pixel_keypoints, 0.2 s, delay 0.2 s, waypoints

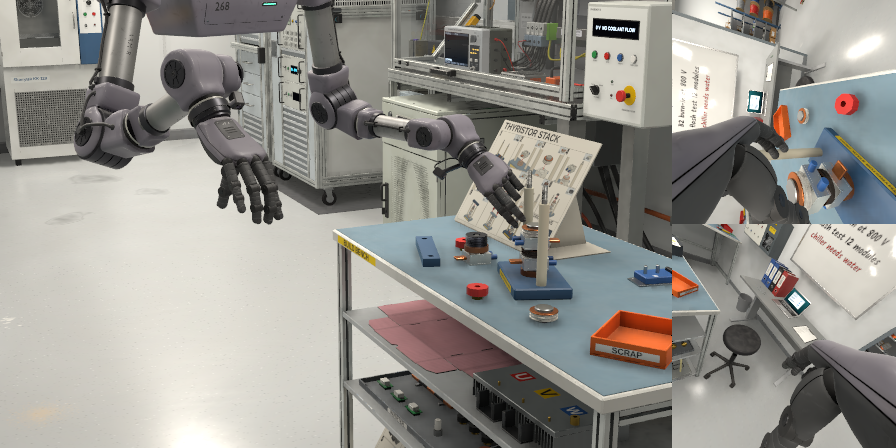R -135 -26 1476, 1 97 25, 71 17 -69, 96, tips 15 -12 123, 26 105 124, 5 106 125, -16 106 122, -40 102 103. L 371 -20 2049, 66 73 19, -1 -25 97, 71, tips 15 -4 124, 24 -90 126, 5 -90 125, -11 -40 66, -27 -38 59. Base. Camera 657, -1 -97 -25

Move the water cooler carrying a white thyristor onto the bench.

R408356500 L642426501673482503682498500t500501500i500500500m500500500r500500499l500500499 B500500500
